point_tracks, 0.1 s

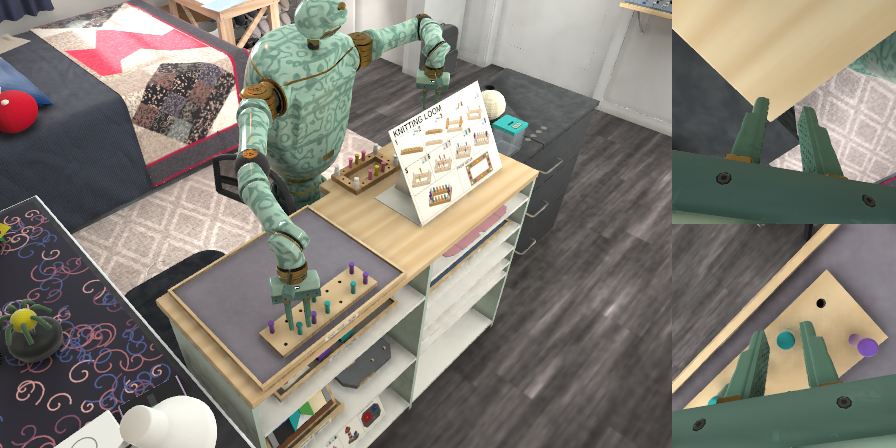R -85 231 1224, 9 92 39, -98 16 -15, 29. L 336 -426 1878, 2 74 67, -99 -10 13, 28. Base. Camera 1050, -2 -74 -67
0: (292.4, 276.5, 1.178)
1: (308.9, 319.7, 1.228)
2: (288.4, 323.6, 1.221)
10: (432.4, 73.3, 1.798)
11: (422.0, 104.0, 1.882)
12: (435.4, 104.9, 1.875)
base: (0.000, 0.000, 0.000)

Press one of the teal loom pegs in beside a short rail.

0: (292.8, 278.3, 1.182)
1: (309.2, 321.3, 1.232)
2: (288.7, 325.2, 1.225)
10: (432.3, 73.2, 1.798)
11: (422.0, 103.9, 1.882)
12: (435.4, 104.8, 1.876)
